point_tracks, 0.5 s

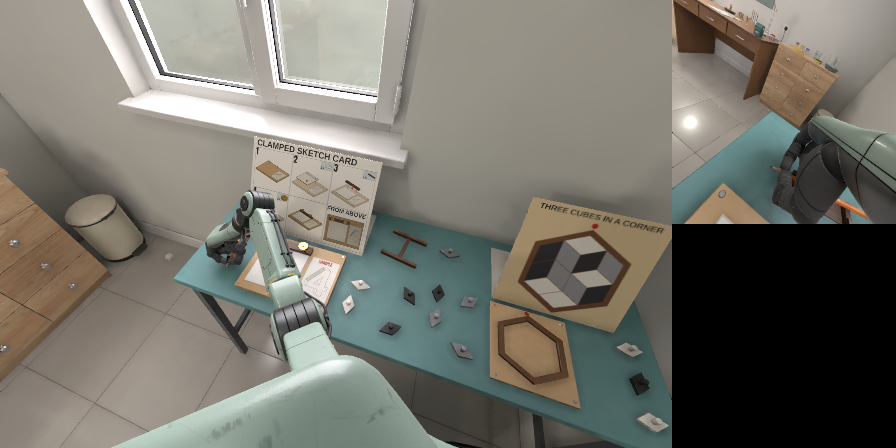R -334 121 883, -3 77 64, -98 -15 13, 0, tips 23 45 128, 25 64 131, 8 53 79, -13 51 70. Base. Head 68 48. Camera 1500, 0 -67 -74
0: (219.2, 233.1, 0.807)
1: (231.2, 262.3, 0.882)
2: (225.2, 261.2, 0.884)
3: (0.023, 0.045, 0.128)
4: (0.025, 0.064, 0.131)
5: (0.008, 0.053, 0.079)
6: (-0.013, 0.051, 0.070)
base: (0.000, 0.000, 0.000)
head: (1.188, 0.838)

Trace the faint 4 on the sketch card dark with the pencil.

0: (216.8, 227.9, 0.790)
1: (229.2, 258.1, 0.866)
2: (223.1, 257.0, 0.868)
3: (0.024, 0.058, 0.122)
4: (0.028, 0.052, 0.123)
